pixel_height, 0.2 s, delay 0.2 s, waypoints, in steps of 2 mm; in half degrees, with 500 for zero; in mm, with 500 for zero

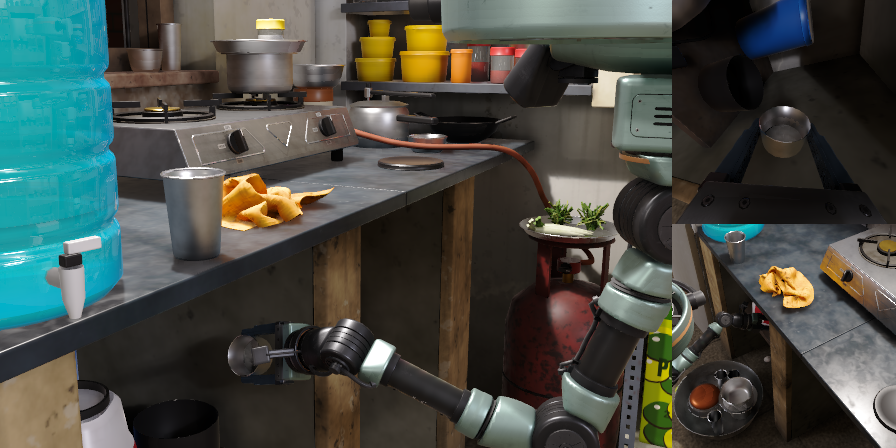R -140 472 1132, -63 34 70, -2 -90 43, 62. Camera 1107, 0 22 98, 100 0 0

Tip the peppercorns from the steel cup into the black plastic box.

R301329349454544559483
